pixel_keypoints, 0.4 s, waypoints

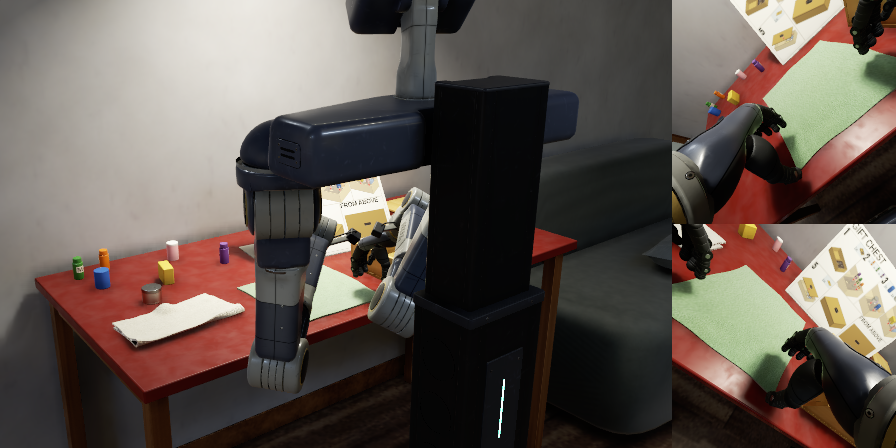R 82 127 1655, -5 93 35, -70 -28 66, 71, tips 15 4 124, 21 89 125, 4 89 126, -13 90 122, -28 92 108. L -86 165 1534, -4 93 36, 46 34 -82, 71, tips 15 -4 125, 21 -90 125, 4 -89 125, -12 -90 122, -27 -90 109. Base. Camera 1452, 0 -95 -31

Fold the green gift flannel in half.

R539512501549591503523573500t500499500m500500500r500499501l500500500 L464540501473629500454601503t500501500i500500500m500499500r500500500l500498499 B500500500
